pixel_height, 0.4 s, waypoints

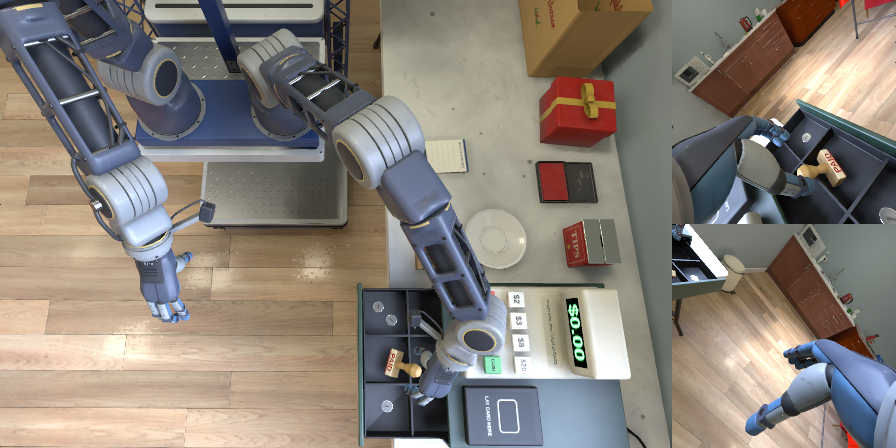R -258 674 62, 0 100 0, 0 0 -100, 81, tips 13 -10 103, 18 89 104, 3 90 105, -11 90 102. L 151 822 -88, -21 98 6, 20 -2 98, 57, tips 13 -4 105, 20 -73 105, 6 -74 105, -9 -34 55. Camera 974, -1 97 24, 100 1 0

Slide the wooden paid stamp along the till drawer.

R183285299 L419373112505498515494t500496500i500504500m500505500r500500499
